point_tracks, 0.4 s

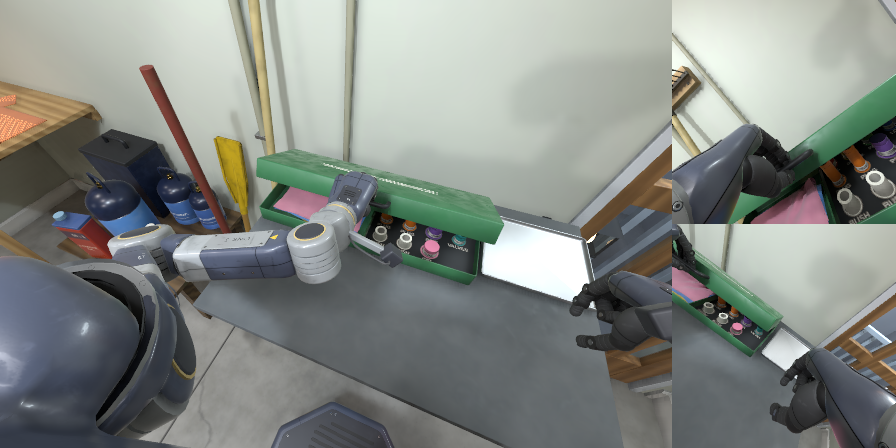R 342 139 384, -9 62 78, 30 -73 61, 16, tips 15 25 124, 15 69 125, 6 44 74, -10 40 66, -21 39 60. L 65 -48 585, 22 8 97, -31 95 -1, 0, tips 16 -39 124, 21 -52 124, 4 -50 125, -13 -54 121, -27 -51 109. Base. Head 22 50. Camera 587, 0 -64 -77
0: (672.3, 285.0, 0.290)
1: (584.9, 335.9, 0.373)
2: (578.5, 311.2, 0.395)
3: (0.015, 0.025, 0.124)
4: (0.015, 0.069, 0.125)
5: (0.006, 0.044, 0.074)
6: (-0.010, 0.040, 0.066)
7: (-0.021, 0.039, 0.060)
10: (358.1, 189.0, 0.468)
11: (364.5, 204.9, 0.584)
12: (367.5, 195.9, 0.585)
13: (0.016, -0.039, 0.124)
14: (0.021, -0.052, 0.124)
15: (0.004, -0.050, 0.125)
16: (-0.013, -0.054, 0.121)
17: (-0.027, -0.051, 0.109)
base: (0.000, 0.000, 0.000)
head: (0.385, 0.872)

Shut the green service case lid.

0: (672.2, 285.1, 0.290)
1: (584.9, 335.9, 0.373)
2: (578.6, 311.3, 0.394)
3: (0.015, 0.026, 0.124)
4: (0.015, 0.068, 0.125)
6: (-0.010, 0.041, 0.066)
7: (-0.021, 0.039, 0.059)
10: (351.8, 212.4, 0.483)
11: (360.9, 221.3, 0.600)
12: (363.6, 212.4, 0.599)
13: (0.017, -0.060, 0.115)
14: (0.020, -0.046, 0.122)
15: (0.004, -0.048, 0.123)
16: (-0.012, -0.053, 0.120)
17: (-0.027, -0.048, 0.108)
